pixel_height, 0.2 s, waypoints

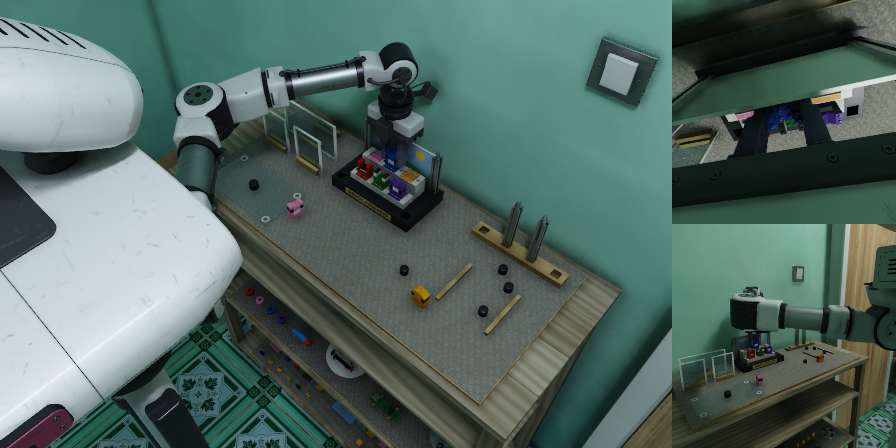R 92 844 928, 0 100 -1, 72 -1 -69, 31. Base. Camera 946, -3 75 66, 100 4 0

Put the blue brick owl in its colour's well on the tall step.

R392158096500500499469 B500500500
